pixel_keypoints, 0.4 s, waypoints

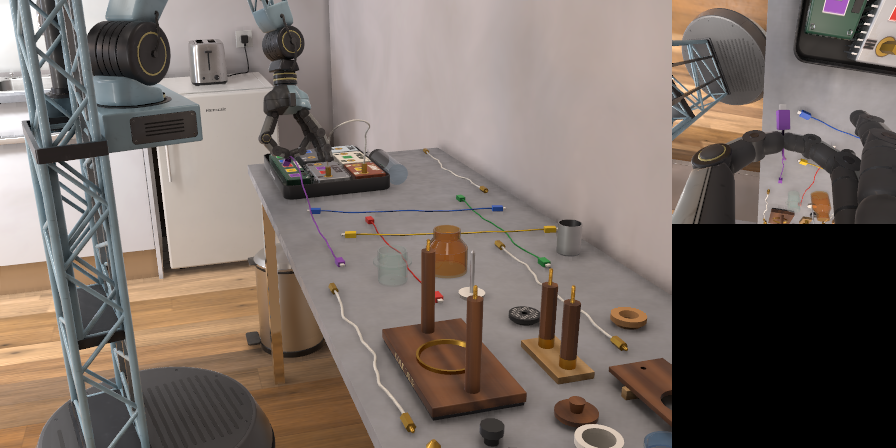R -117 -170 1860, 5 99 9, 95 -8 31, 0, tips 0 -11 159, 30 95 176, 0 7 162, -30 94 176. Base. Camera 599, -3 -94 -33

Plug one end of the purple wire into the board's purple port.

R418323564429386548437384549t500509495i500499500m500485491r500501500 B500500500
